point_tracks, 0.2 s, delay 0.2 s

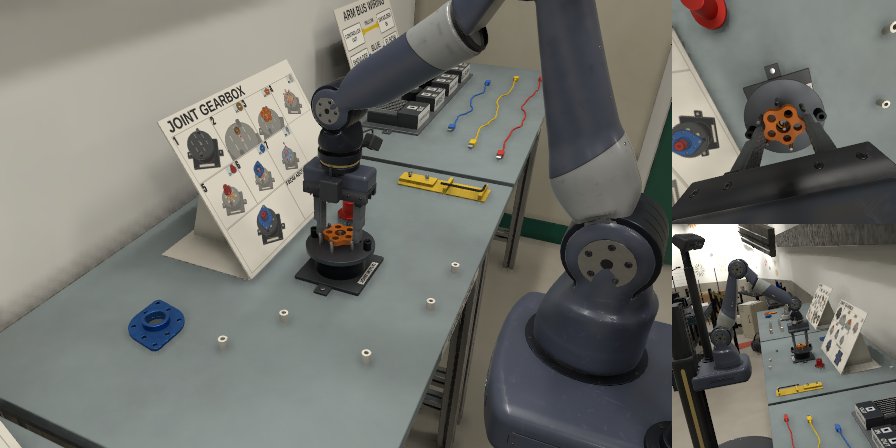R 6 12 970, 0 86 51, 91 21 -35, 56. Base. Camera 584, 0 -86 -51
0: (338.7, 165.6, 0.909)
1: (318.2, 225.1, 0.983)
2: (358.8, 234.8, 0.957)
base: (0.000, 0.000, 0.000)

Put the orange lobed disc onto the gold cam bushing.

0: (339.5, 165.4, 0.913)
1: (321.4, 225.1, 0.986)
2: (356.5, 233.7, 0.963)
base: (0.000, 0.000, -0.001)
